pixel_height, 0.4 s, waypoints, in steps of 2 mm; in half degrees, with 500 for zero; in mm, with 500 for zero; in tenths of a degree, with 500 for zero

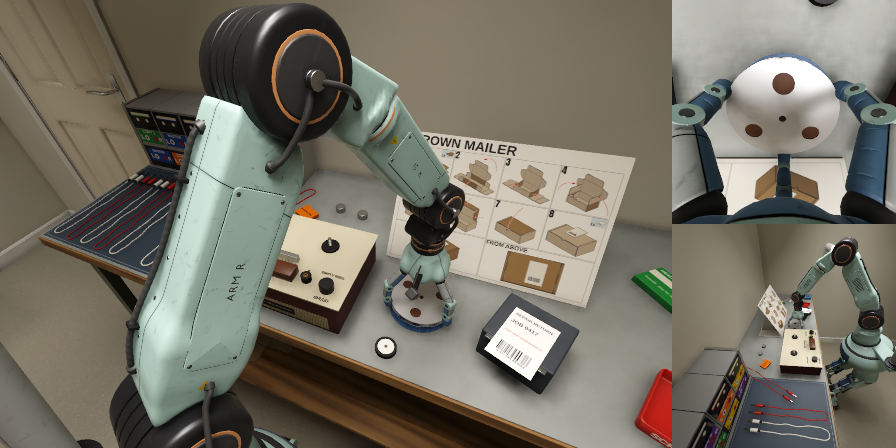R 126 603 450, -1 100 -1, -57 0 82, 119, tips 0 -69 147, 57 33 147, -59 34 147. Base. Camera 1454, -6 65 76, 100 8 0

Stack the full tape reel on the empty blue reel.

R419298422500500500485t500505501i494496501m506495502 B500500500
